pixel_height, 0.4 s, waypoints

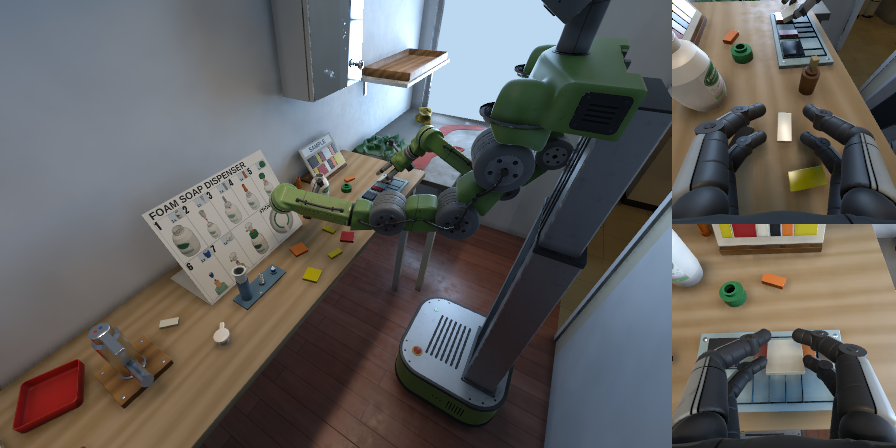R 185 643 1104, -54 76 36, 56 0 83, 22, tips 18 -21 144, 18 17 143, -18 30 146, -18 -28 146. L -28 659 886, 54 61 59, 74 0 -67, 41, tips 18 28 147, 18 -28 147, -18 -29 147, -18 28 147. Base. Camera 712, -1 63 77, 100 2 0

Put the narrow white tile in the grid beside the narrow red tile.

R383174066500500500499t500499500i500500501m500487497r500511498 L332210046499500501499t500500500i500500500m500500500r500500500 B500500500
